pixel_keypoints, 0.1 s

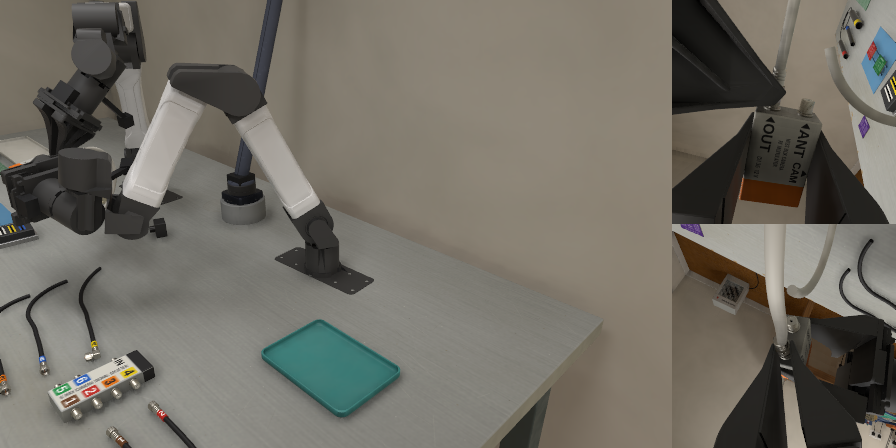R -487 -123 928, -57 82 -4, 82 57 -8, 10. L -500 -92 911, -81 -35 47, -8 86 50, 44. Camera 495, 0 -91 -42

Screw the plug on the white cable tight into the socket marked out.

R257306503217390501228399500 L252452500214441498209398503
